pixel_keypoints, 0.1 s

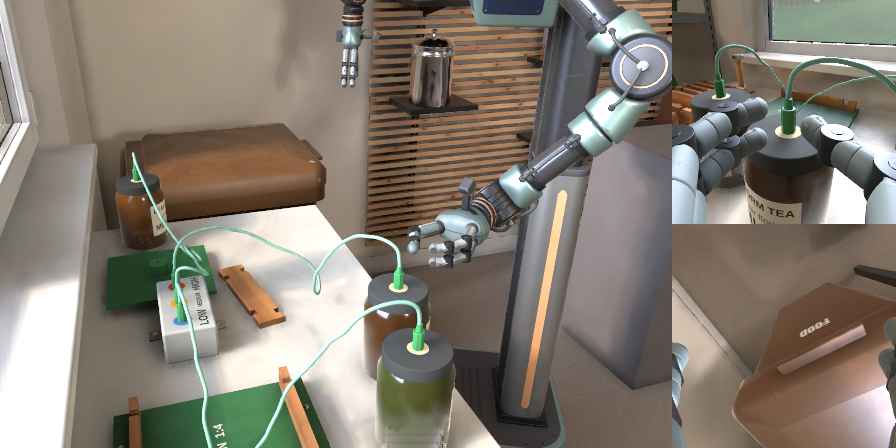R 47 -433 1760, 0 91 42, -17 41 -89, 126, tips 0 -75 146, 12 74 147, -12 74 147. L 138 40 911, -64 32 -70, -76 -22 60, 22, tips 0 20 145, 12 -19 147, -12 -19 147. Base. Camera 604, 1 -91 -42

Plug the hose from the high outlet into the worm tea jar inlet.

R515217500 L642482520592511523618522520t500500500i500500501m500499500 B500500500
